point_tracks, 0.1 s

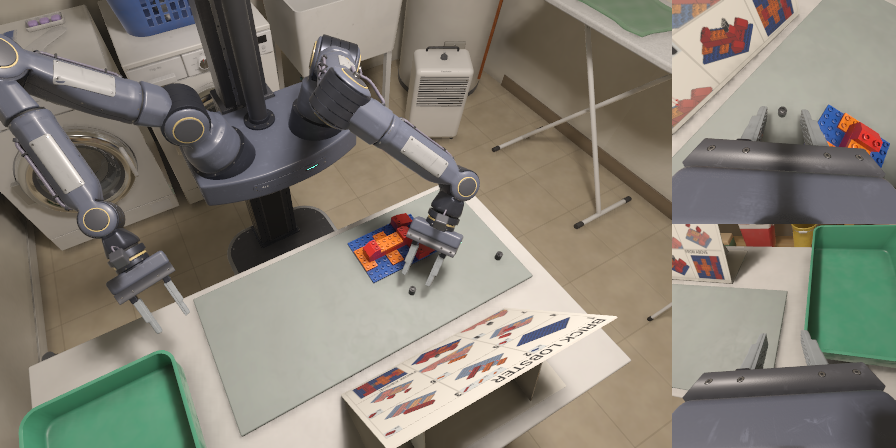R -320 181 806, 50 85 16, -77 53 -36, 47. L 185 115 943, -34 91 25, -86 -41 31, 47. Base. Camera 1748, -2 -59 -81
0: (133.6, 265.1, 0.786)
1: (185.4, 306.4, 0.818)
2: (153.5, 327.5, 0.794)
10: (438.1, 225.5, 0.914)
11: (403.3, 267.1, 0.954)
12: (430.7, 280.3, 0.933)
base: (0.000, 0.000, 0.000)

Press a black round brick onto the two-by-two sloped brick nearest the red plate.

0: (133.6, 264.8, 0.786)
1: (185.3, 306.1, 0.818)
2: (153.5, 327.2, 0.794)
10: (437.3, 227.4, 0.918)
11: (403.2, 269.0, 0.957)
12: (430.5, 282.0, 0.936)
